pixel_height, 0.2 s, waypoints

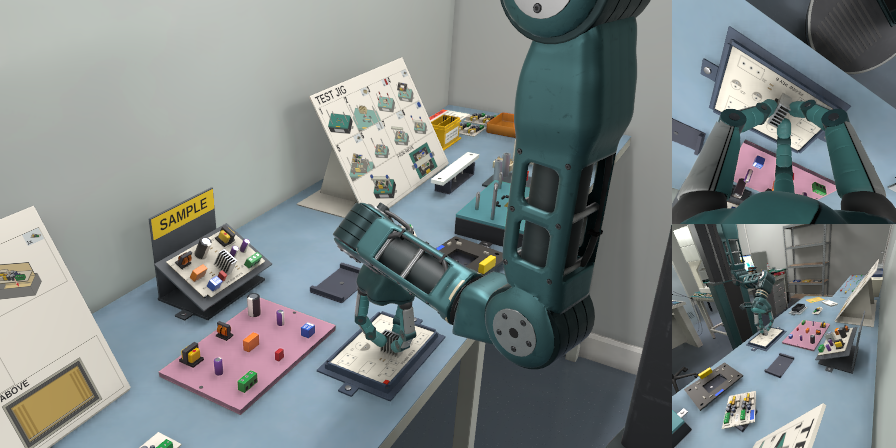R 85 644 912, 5 99 10, -53 11 -84, 16, tips 0 -18 156, 13 8 153, -13 8 153. Base. Camera 692, 0 44 90, 100 0 0

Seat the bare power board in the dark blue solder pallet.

R390336047500500500485t500511496i499500500m500500499 B500500500
